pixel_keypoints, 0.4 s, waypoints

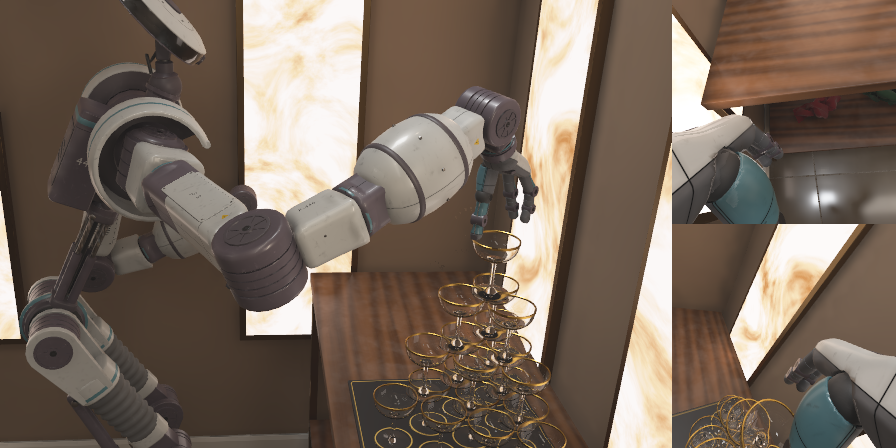R 301 -6 1417, -3 92 38, 69 -26 68, 119, tips 22 -12 152, 30 127 154, 5 128 154. L -230 185 2135, -34 94 -4, -79 -31 -53, 119, tips 21 14 152, 30 -130 154, 6 -130 154. Base. Camera 1732, 4 -93 -38

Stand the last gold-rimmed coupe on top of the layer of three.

R650375538622478537663454535t500500501i500501500m500500500 L432537500i500500500m500500500
